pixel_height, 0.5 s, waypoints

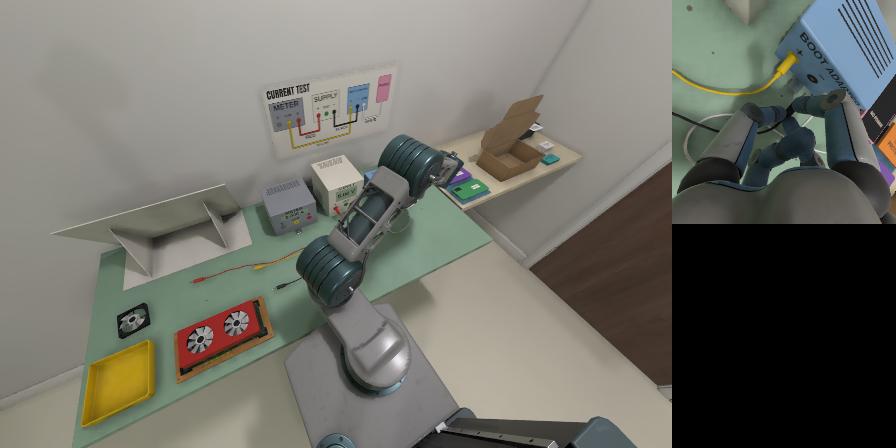R 244 675 668, -19 90 40, 91 0 42, 1, tips 0 -9 158, 29 0 157, 0 10 157, 23 0 99. Base. Head -28 51. Camera 737, 0 78 62, 100 0 0

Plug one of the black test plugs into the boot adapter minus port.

R393195064500497500499t500510495i500500500m500484491r500500501 B500500500 E501500
